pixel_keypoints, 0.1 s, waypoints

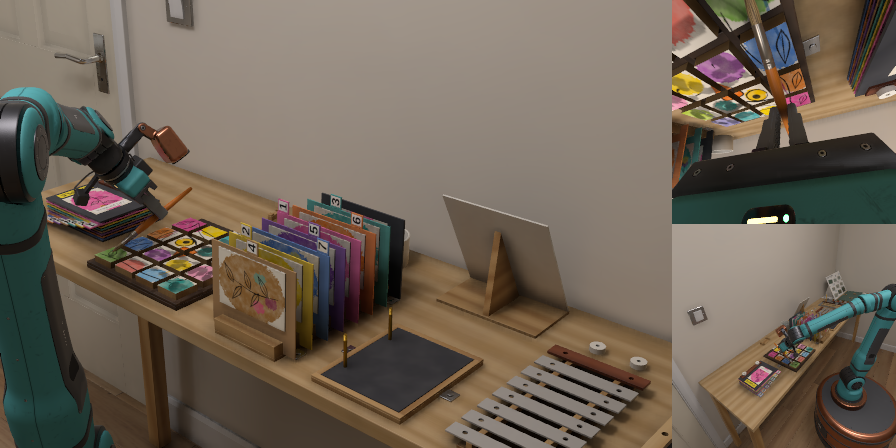R -344 -26 1876, 46 58 67, -63 -32 71, 12. Camera 817, 0 -92 -40

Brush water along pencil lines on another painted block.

R288416509327476510322471506
